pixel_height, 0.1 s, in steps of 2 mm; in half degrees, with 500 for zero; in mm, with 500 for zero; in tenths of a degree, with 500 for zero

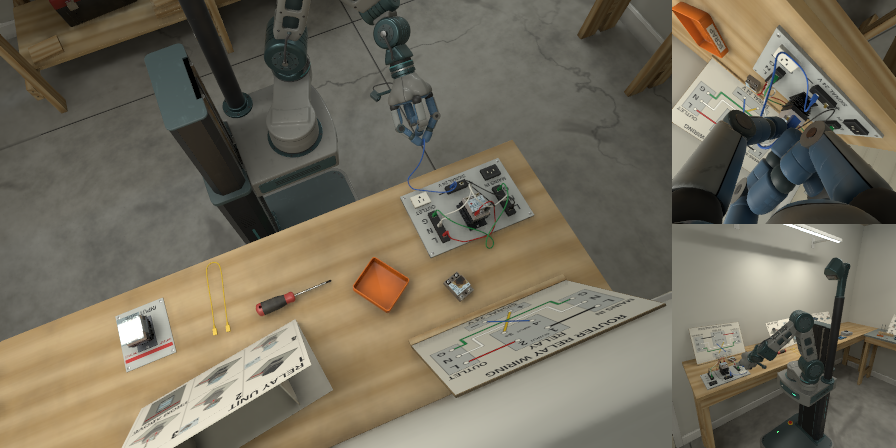R 145 988 632, 28 60 -75, 94 -2 33, 0, tips 0 -9 157, -23 0 98, 0 9 155, 12 0 135. Base. Camera 1996, -7 92 38, 100 7 0

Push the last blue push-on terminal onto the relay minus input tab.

R431142510494500499500t500512493i499500501m500488494r502500499 B500500500
